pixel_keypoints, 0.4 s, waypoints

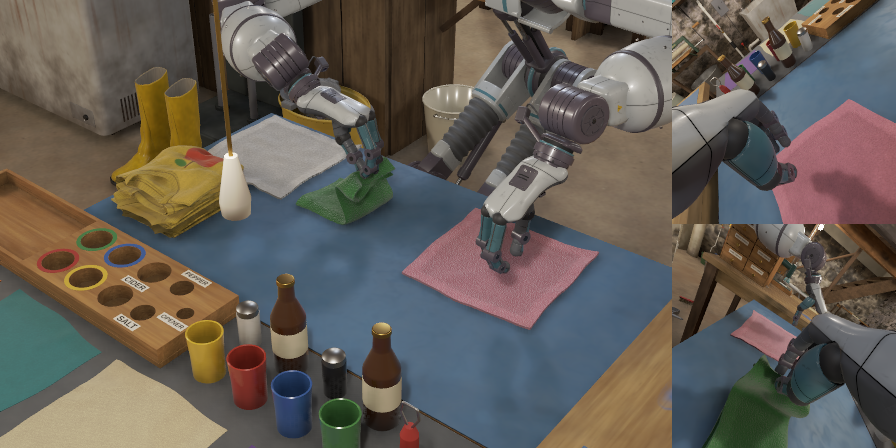R 53 -109 1809, 28 90 33, 70 4 -72, 1, tips 23 51 151, 31 72 155, 6 72 154. L 282 47 1583, 5 82 56, 75 -40 53, 28, tips 22 -34 154, 30 -82 155, 6 -82 154. Base. Camera 1805, -3 -83 -55

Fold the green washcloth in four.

R485328526506415518511414520t501520492i498482493m500493496 L673450500677533499660549501t500500500i500500500m500500500 B500500500
